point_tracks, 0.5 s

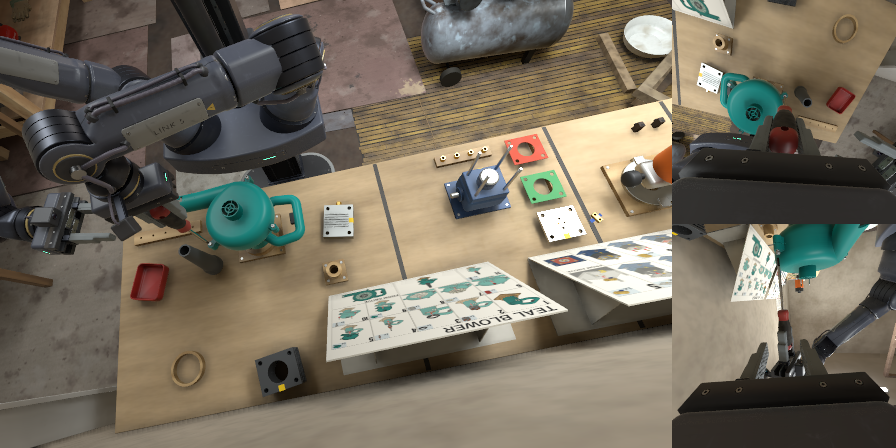R -429 -2 639, 100 -2 -3, 0 -94 35, 45. L -302 -14 613, 10 35 93, -93 38 -4, 31. Base. Camera 888, -10 -34 -93
0: (47.7, 223.0, 0.643)
1: (105.1, 238.3, 0.628)
2: (113.1, 206.1, 0.651)
10: (123.6, 185.4, 0.501)
11: (155.5, 220.7, 0.612)
12: (182.2, 210.0, 0.614)
base: (0.000, 0.000, 0.000)

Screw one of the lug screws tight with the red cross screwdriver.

0: (47.6, 223.0, 0.643)
1: (105.1, 238.3, 0.628)
2: (113.0, 206.1, 0.651)
10: (121.9, 184.6, 0.502)
11: (166.7, 219.6, 0.611)
12: (168.8, 209.4, 0.618)
